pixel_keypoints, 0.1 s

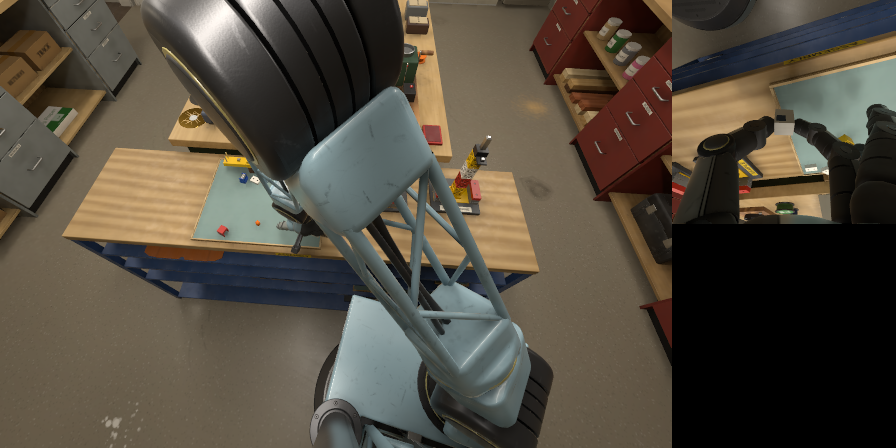R -65 17 906, 9 25 96, -93 -33 17, 21, tips 0 -23 175, 30 111 167, 0 21 177, -30 112 168. Base. Camera 1697, 0 -49 -87

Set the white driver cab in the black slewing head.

R479472446489494454482489452t500510496i500492505m500484494r500494504
